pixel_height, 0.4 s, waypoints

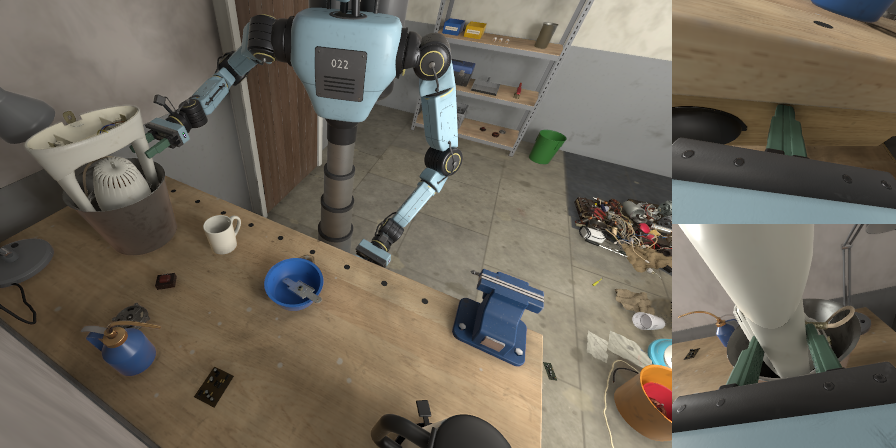R -528 473 758, -42 14 -90, -90 -1 43, 49. L 105 806 583, -59 29 -75, -79 0 62, 0. Camera 882, 3 70 72, 100 -5 0

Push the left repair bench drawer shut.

R142150407501502501490 L353280076499500501500
